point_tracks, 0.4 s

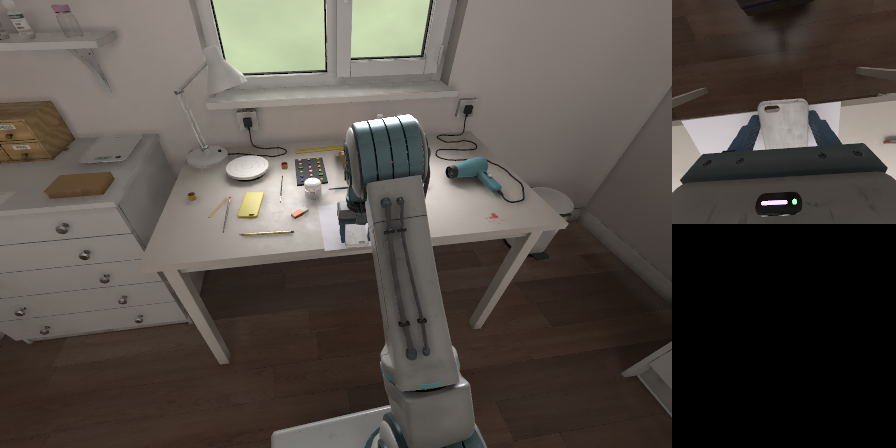R 60 39 890, 0 74 67, -99 7 -8, 69. Base. Head -11 42. Camera 1421, 0 -74 -67
0: (357.4, 204.3, 0.809)
1: (370.1, 234.9, 0.893)
2: (340.4, 237.0, 0.886)
base: (0.000, 0.000, 0.000)
head: (-0.197, 0.740)

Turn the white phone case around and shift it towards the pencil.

0: (357.1, 212.5, 0.826)
1: (368.8, 241.4, 0.911)
2: (341.1, 244.3, 0.902)
